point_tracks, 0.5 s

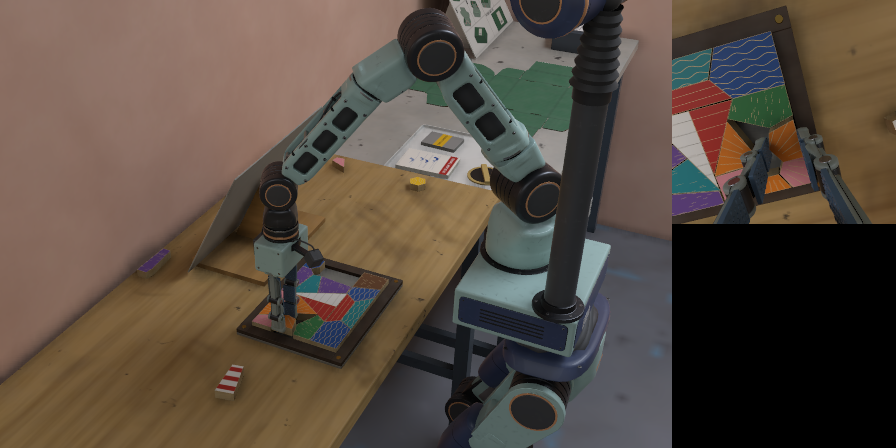R -98 171 1665, 0 84 54, -45 48 -75, 33. Base. Camera 1086, -1 -84 -54
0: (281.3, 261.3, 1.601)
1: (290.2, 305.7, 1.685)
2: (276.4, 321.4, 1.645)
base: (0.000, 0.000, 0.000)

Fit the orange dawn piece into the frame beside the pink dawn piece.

0: (281.1, 266.7, 1.606)
1: (289.2, 311.6, 1.688)
2: (276.9, 325.6, 1.653)
